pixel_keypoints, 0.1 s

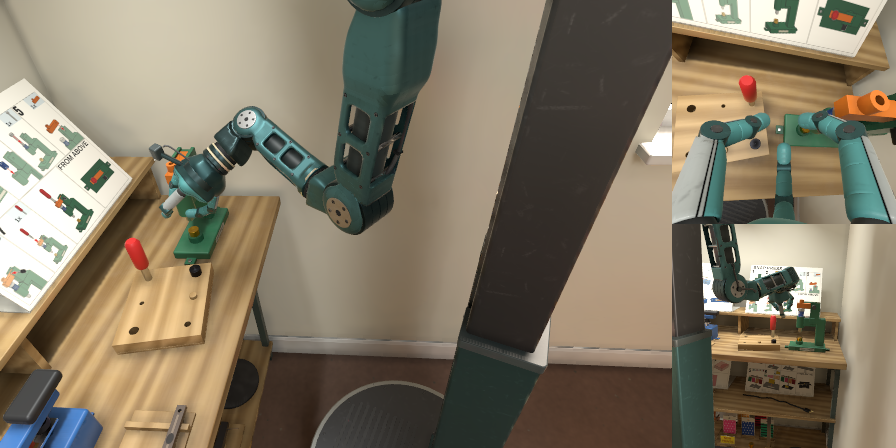R -328 -37 882, -63 46 62, 42 -47 78, 40, tips 0 -28 153, 24 14 152, -24 14 153. Base. Camera 1543, -4 -76 -65

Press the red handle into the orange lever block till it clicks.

R347430487315490487341479488t500500500i500500500m500500500 B500500500
